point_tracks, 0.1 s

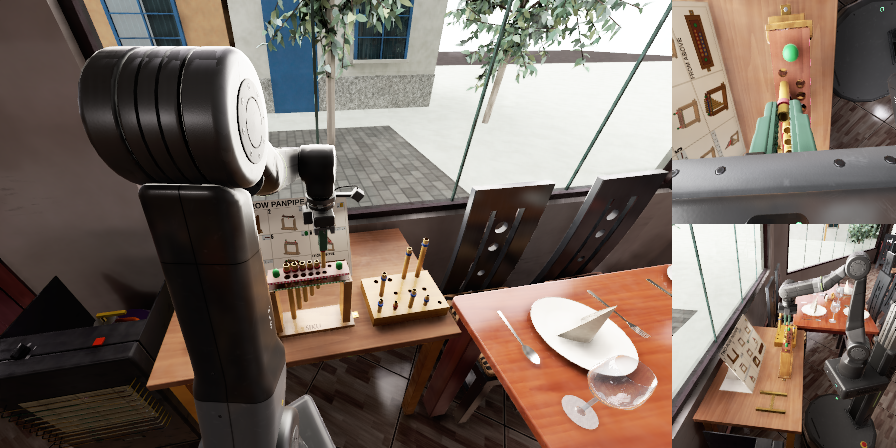R -35 52 699, 0 81 59, 17 58 -80, 11. Base. Camera 766, 0 -81 -59
0: (320.2, 203.8, 0.628)
1: (321.0, 239.0, 0.711)
2: (322.6, 246.5, 0.686)
base: (0.000, 0.000, 0.000)

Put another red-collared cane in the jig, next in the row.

0: (320.4, 204.6, 0.629)
1: (321.3, 240.2, 0.710)
2: (322.6, 246.6, 0.689)
